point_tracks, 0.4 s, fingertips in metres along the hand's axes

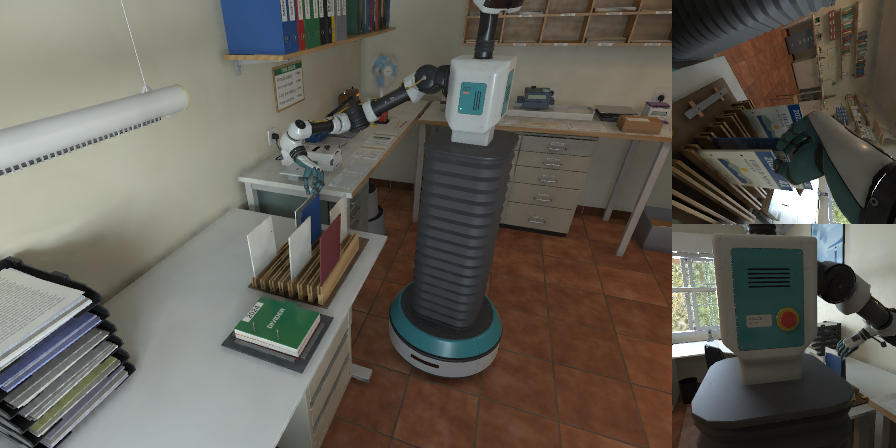R -92 -125 1427, -9 99 -7, 95 7 -31, 14, tips 15 32 124, 21 61 126, 4 61 125, -12 62 122, -27 64 109. Base. Camera 864, -4 -86 -51
0: (314.1, 160.0, 1.435)
1: (307.0, 190.4, 1.432)
2: (315.2, 190.8, 1.422)
3 thumb: (0.015, 0.032, 0.124)
4 index: (0.021, 0.061, 0.126)
5 middle: (0.004, 0.061, 0.125)
6 ring: (-0.012, 0.062, 0.122)
7 little: (-0.027, 0.064, 0.109)
base: (0.000, 0.000, 0.000)

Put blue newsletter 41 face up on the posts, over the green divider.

0: (312.7, 165.7, 1.450)
1: (305.8, 195.8, 1.447)
2: (314.0, 196.2, 1.436)
4 index: (0.021, 0.062, 0.125)
5 middle: (0.004, 0.062, 0.125)
